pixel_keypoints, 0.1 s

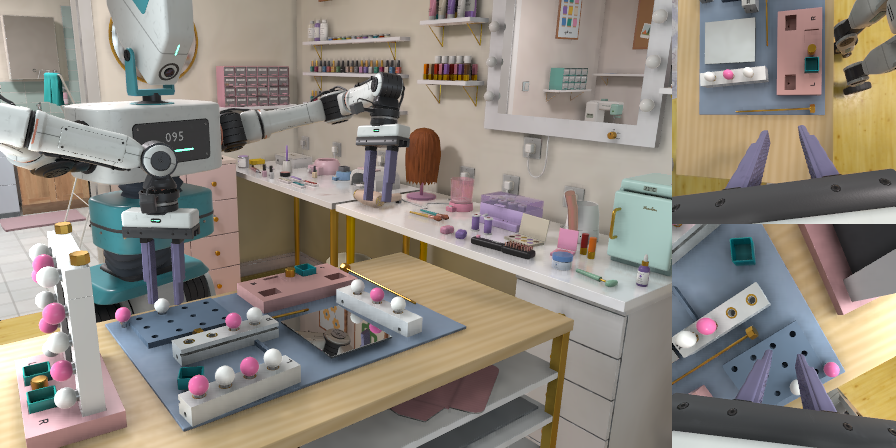R -319 136 1080, -1 97 23, -100 -2 7, 38. L 98 -65 1359, -9 100 3, -69 -9 72, 47. Base. Camera 503, 1 -96 -27

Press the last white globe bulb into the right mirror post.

R321507533340596535311595535 L545382500530456500551458500 B500500500
